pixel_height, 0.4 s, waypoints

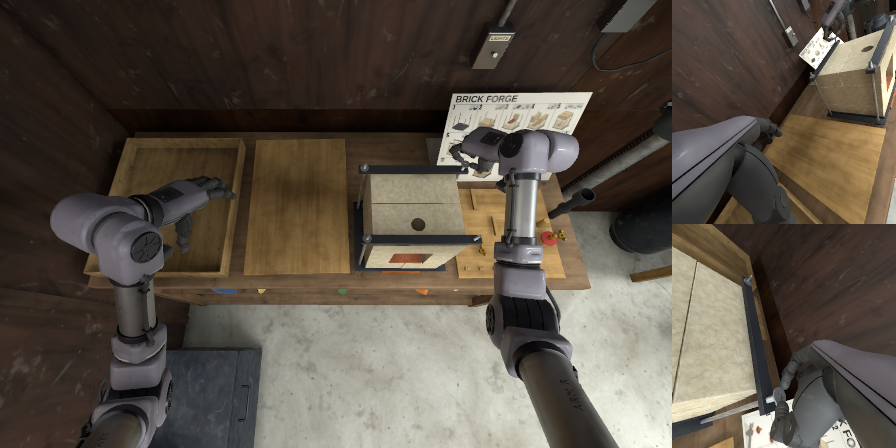R 338 648 428, 13 97 19, -71 -4 70, 7, tips 16 30 108, 22 60 110, 5 45 64, -12 43 57, -28 39 52. L -271 573 234, 0 100 0, -50 0 -87, 96, tips 15 25 117, 27 -118 116, 5 -119 117, -17 -119 114, -42 -113 95. Base. Head 0 68. Camera 934, 0 93 37, 100 0 0

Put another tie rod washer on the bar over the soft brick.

R464163279500500500493t502505498i500496498m500500500r500500500l500500500 L207220361t500500500i500499499m500499501r500500500l500498499 B500500500
